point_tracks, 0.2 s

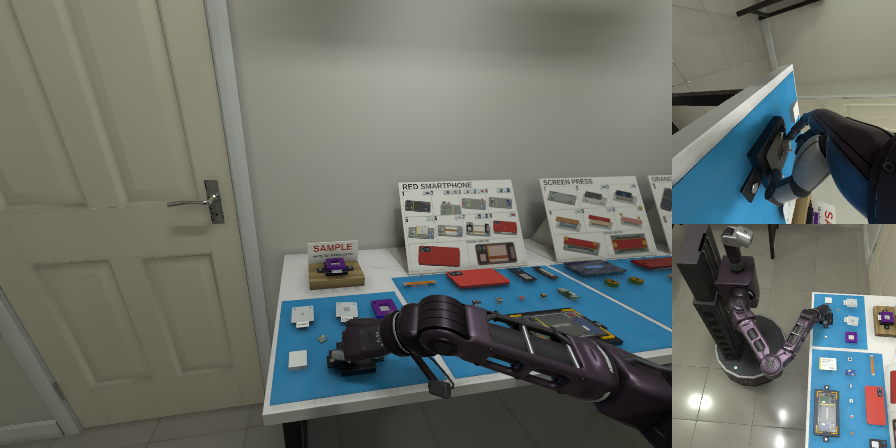R 37 247 459, -9 52 85, -99 5 -14, 29, tips 13 12 92, 13 69 92, 6 38 53, -9 36 47, -18 35 43. Base. Camera 407, 0 -94 -35
0: (366.7, 345.1, 0.356)
1: (366.4, 348.2, 0.462)
2: (341.8, 351.4, 0.455)
3: (0.013, 0.012, 0.092)
4: (0.013, 0.069, 0.092)
5: (0.006, 0.038, 0.053)
6: (-0.009, 0.036, 0.047)
7: (-0.018, 0.035, 0.043)
base: (0.000, 0.000, 0.000)

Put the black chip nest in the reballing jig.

0: (366.7, 345.1, 0.356)
1: (366.8, 348.1, 0.462)
2: (341.4, 351.4, 0.455)
3: (0.013, 0.010, 0.092)
4: (0.013, 0.071, 0.094)
